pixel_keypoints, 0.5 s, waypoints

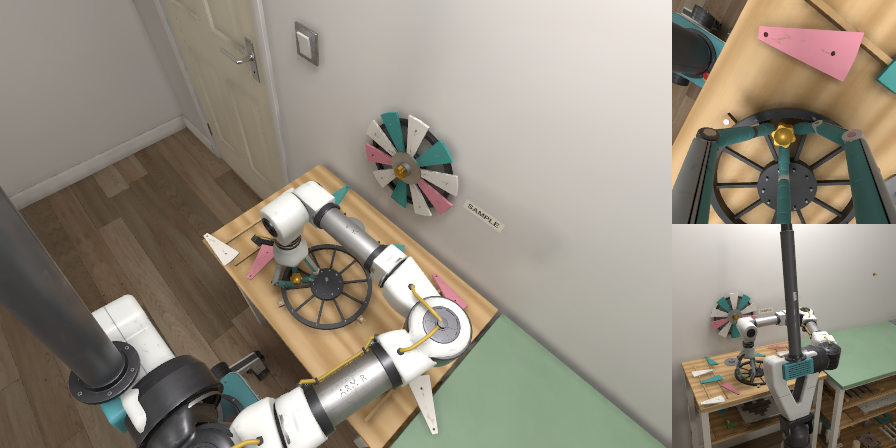R -108 149 931, 0 56 83, 69 -60 41, 28, tips 0 -22 199, 18 10 199, -16 9 199. Camera 867, 1 -56 -83

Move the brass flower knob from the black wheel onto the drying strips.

R454541480455580485463569479t500508498i487493496m511494496
